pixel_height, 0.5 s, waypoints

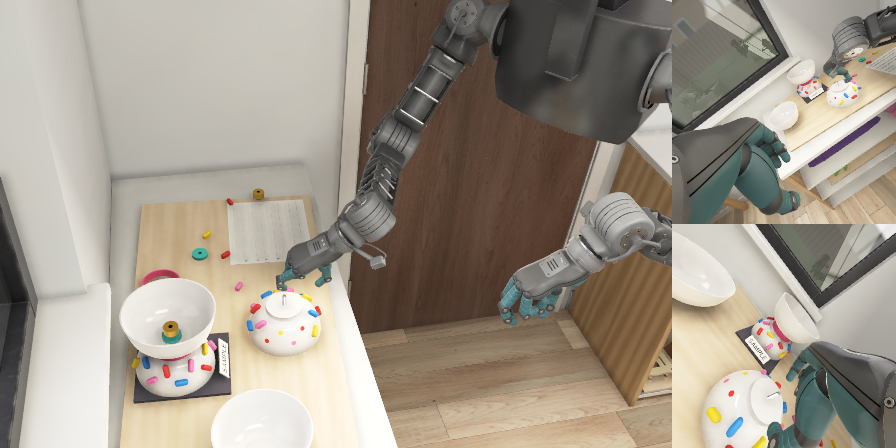R -27 1039 1075, -19 96 20, -93 -12 -34, 39, tips 15 10 115, 15 84 117, 7 43 74, -10 40 66. L 359 870 852, 0 100 0, 98 0 20, 40, tips 15 -19 125, 23 -74 125, 6 -74 125, -10 -40 66. Base. Camera 1183, 3 63 78, 100 -4 0

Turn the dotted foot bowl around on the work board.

R288282150479560491499t500500500i500500500m500500500r500500500 L526312314500500500499t500500499i500500500m500500500r500500500
